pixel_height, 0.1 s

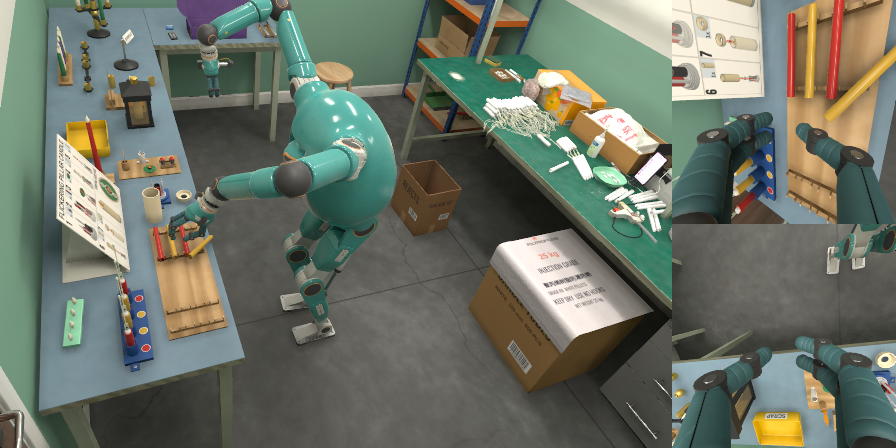R -344 975 1748, 4 99 14, 27 12 -96, 26, tips 0 -22 145, 12 21 146, -12 21 146. L -327 1113 1081, -56 82 -8, 79 56 25, 25, tips 0 22 145, 12 -20 147, -12 -20 147. Base. Camera 1260, 10 67 73, 99 -14 0

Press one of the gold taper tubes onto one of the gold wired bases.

R212090285500500500501t500500500i500500500m500500500 L185235134487511494499t500500500i500500500m500500500 B500500500
